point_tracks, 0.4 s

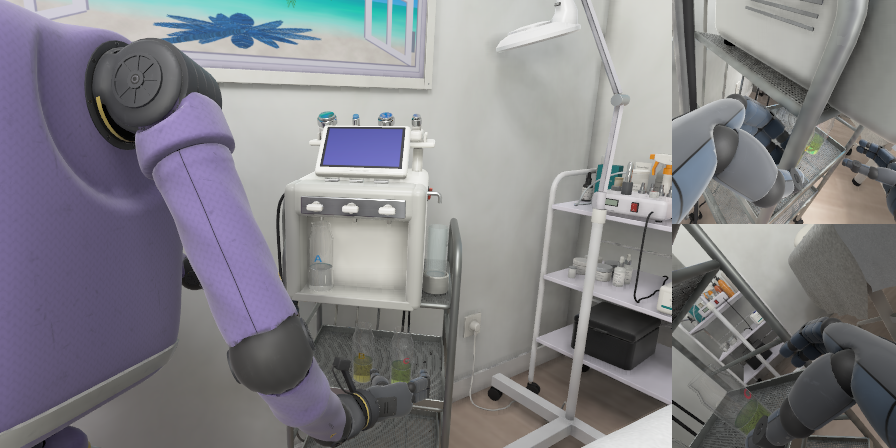R 120 294 881, 20 -6 98, 98 6 -19, 79, tips 17 -7 105, 26 87 107, 7 87 107. L -103 185 941, 66 66 -34, -60 19 -78, 16, tips 17 -25 105, 26 -57 107, 7 -57 107. Camera 1075, 0 -97 -24
0: (393.0, 403.5, 0.764)
1: (371.9, 372.9, 0.891)
2: (423.6, 379.1, 0.872)
3: (0.017, -0.007, 0.105)
4: (0.026, 0.087, 0.107)
5: (0.007, 0.087, 0.107)
10: (249.7, 271.9, 0.982)
11: (278.7, 316.0, 0.927)
12: (290.7, 309.8, 0.955)
13: (0.017, -0.025, 0.105)
14: (0.026, -0.057, 0.107)
15: (0.007, -0.057, 0.107)

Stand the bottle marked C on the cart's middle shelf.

0: (387.0, 421.6, 0.692)
1: (363.9, 385.1, 0.819)
2: (422.2, 392.4, 0.800)
3: (0.017, -0.011, 0.105)
4: (0.026, 0.092, 0.107)
5: (0.007, 0.092, 0.107)
10: (249.6, 272.0, 0.982)
11: (274.4, 318.2, 0.917)
12: (294.5, 307.9, 0.964)
13: (0.017, -0.013, 0.106)
14: (0.026, -0.068, 0.106)
15: (0.007, -0.069, 0.107)
